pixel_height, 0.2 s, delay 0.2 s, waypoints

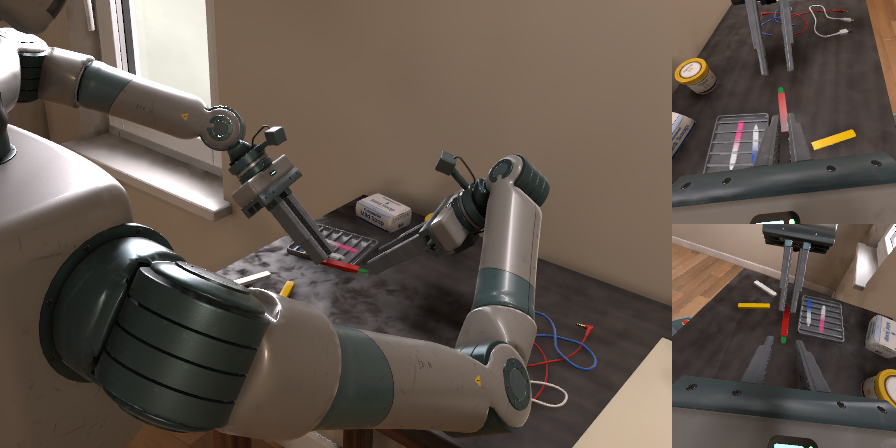R 87 652 1129, -69 65 31, 41 0 91, 36. L -11 668 1173, 63 72 -28, -41 0 -91, 13. Camera 714, 1 46 89, 100 -2 0

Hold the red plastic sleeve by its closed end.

R377259059501501500500 L320252046500500500495
